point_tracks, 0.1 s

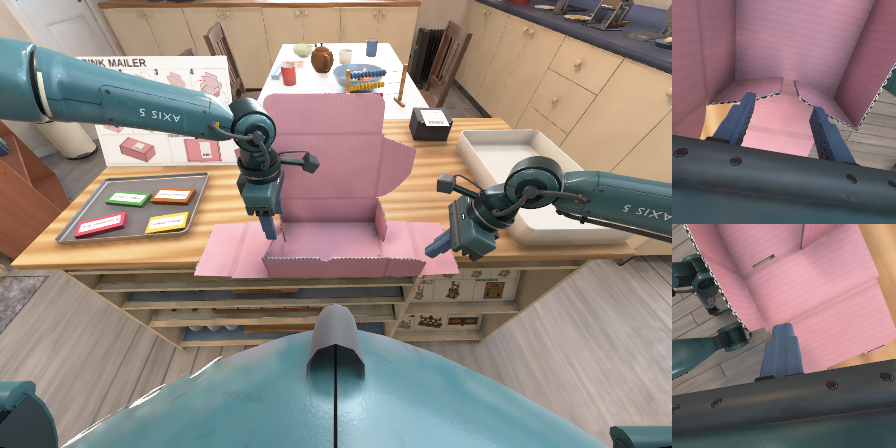R 196 54 508, -40 54 74, 24 -72 65, 0. L -129 -6 523, -1 67 75, -2 75 -67, 61. Base. Head 0 48. Camera 1273, 0 -67 -74
0: (480.3, 216.4, 0.419)
1: (431.5, 253.6, 0.501)
2: (431.4, 245.8, 0.514)
10: (261.8, 173.3, 0.434)
11: (269.6, 235.0, 0.496)
12: (276.9, 206.5, 0.550)
base: (0.000, 0.000, 0.000)
head: (-0.001, 0.839)

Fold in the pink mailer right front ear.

0: (486.4, 235.9, 0.392)
1: (434.8, 273.4, 0.473)
2: (434.1, 264.6, 0.486)
10: (262.3, 178.5, 0.442)
11: (269.3, 239.2, 0.503)
12: (276.7, 210.6, 0.558)
